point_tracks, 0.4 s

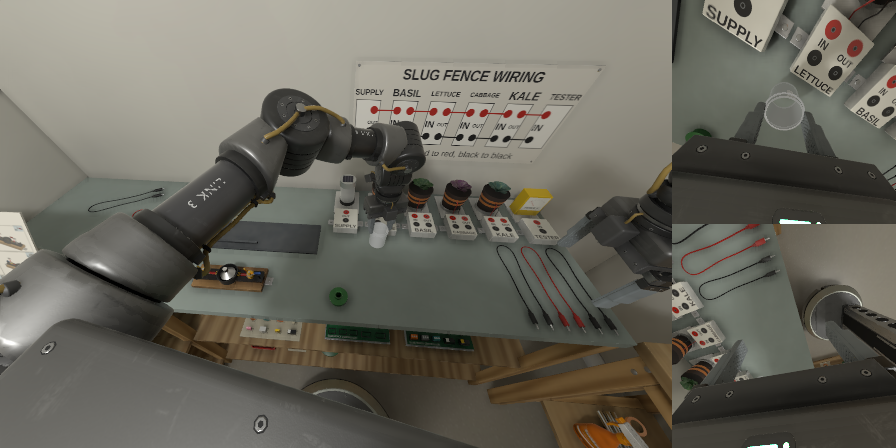R 436 78 393, 0 66 75, -18 74 -65, 110. L 136 10 689, 0 66 75, 97 -18 16, 51. Base. Camera 617, 0 -66 -75
0: (657.9, 222.2, 0.303)
1: (565.4, 238.6, 0.435)
2: (606.4, 303.7, 0.350)
10: (385.8, 197.2, 0.599)
11: (390.0, 224.2, 0.694)
12: (368.3, 228.4, 0.683)
base: (0.000, 0.000, 0.000)

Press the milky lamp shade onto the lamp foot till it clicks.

0: (658.0, 222.2, 0.303)
1: (565.4, 238.7, 0.435)
2: (606.4, 303.8, 0.350)
10: (363.4, 186.8, 0.548)
11: (369.7, 216.7, 0.646)
12: (349.0, 222.8, 0.630)
